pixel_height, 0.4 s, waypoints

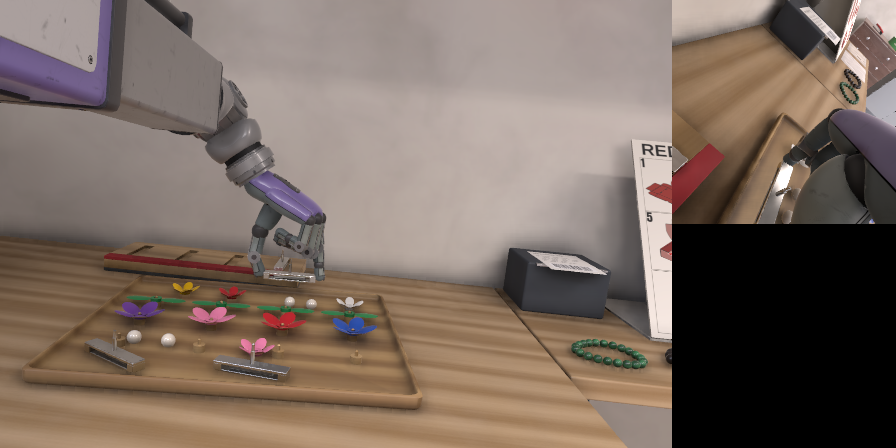R -43 179 693, 0 100 0, 100 0 3, 39, tips 15 5 122, 15 86 123, 7 33 76, -8 29 69, -17 31 61. Base. Camera 225, 1 16 99, 100 -9 0

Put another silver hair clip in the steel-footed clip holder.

R282243077500474500485t500507500i500495501m500500500r500500499l501500500 B500500500
